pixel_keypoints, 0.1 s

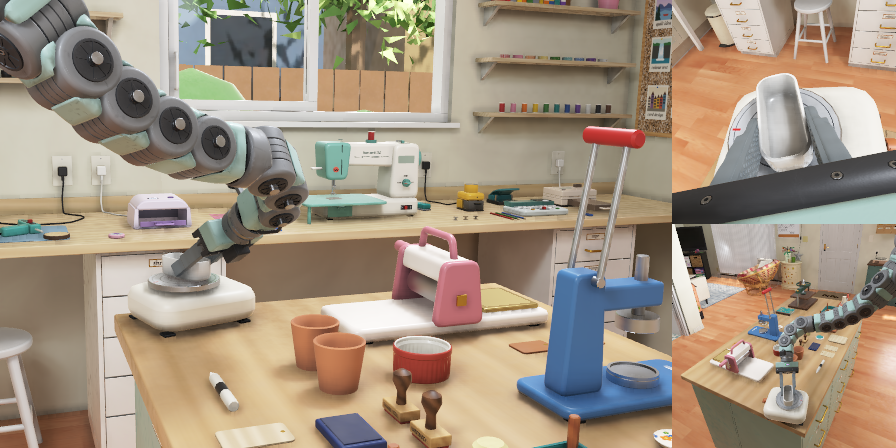R -263 75 1424, -65 47 59, 62 -12 78, 44. Camera 423, 2 -99 -17

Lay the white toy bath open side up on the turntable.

R393518500342567501367559498
